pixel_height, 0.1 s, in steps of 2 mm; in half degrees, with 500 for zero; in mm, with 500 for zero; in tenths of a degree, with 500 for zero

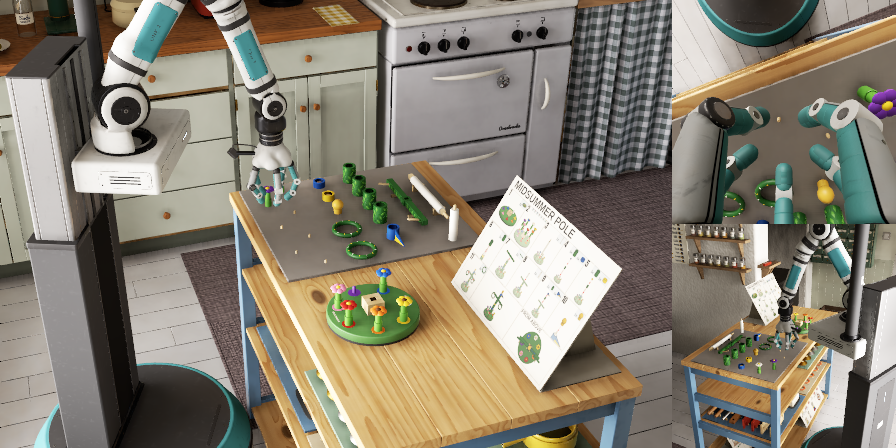R -169 1170 2166, 0 100 -2, 82 1 57, 53, tips 0 -35 147, 33 -10 147, 20 28 146, -20 28 146, -33 -11 146. Base. Camera 2073, 0 50 86, 100 1 0

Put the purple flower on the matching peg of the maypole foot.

R266185450501502500501t500500500i500500500m500500500r500501500l500500500 B500500500
